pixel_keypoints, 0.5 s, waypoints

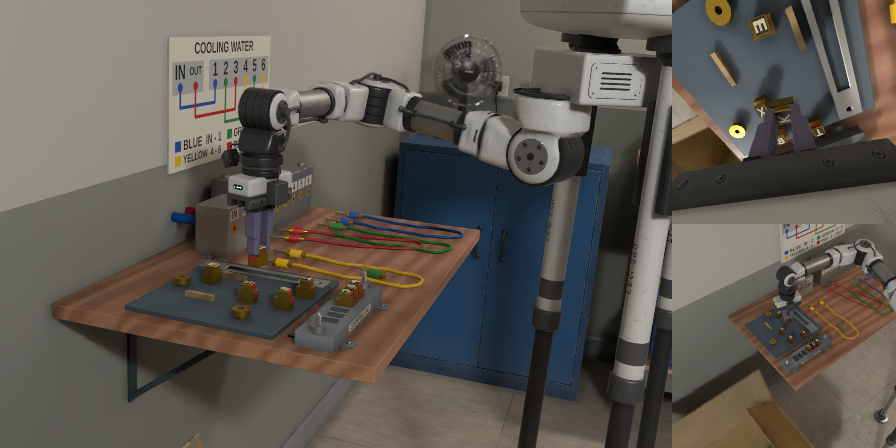R -128 35 1323, -6 97 26, 55 -18 81, 17. Base. Camera 470, 6 -97 -25

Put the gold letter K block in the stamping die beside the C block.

R475437459475552461466544459 B500500500
